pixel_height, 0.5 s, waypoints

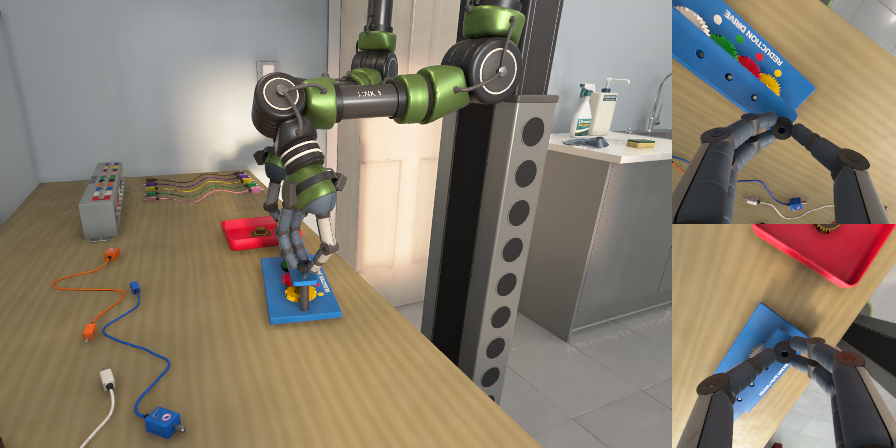R -88 273 795, 3 100 4, 57 -5 82, 15, tips 0 -17 144, 12 15 147, -12 14 146. L -40 274 600, -4 100 4, 74 6 -67, 15, tips 0 16 145, 12 -16 146, -12 -16 147. Base. Camera 374, 1 33 94, 100 -2 0

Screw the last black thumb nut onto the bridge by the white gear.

R287223091500529500486t500515494i500487495m500490496 L305266090500529500486t500486495i500513495m500514494 B500500500
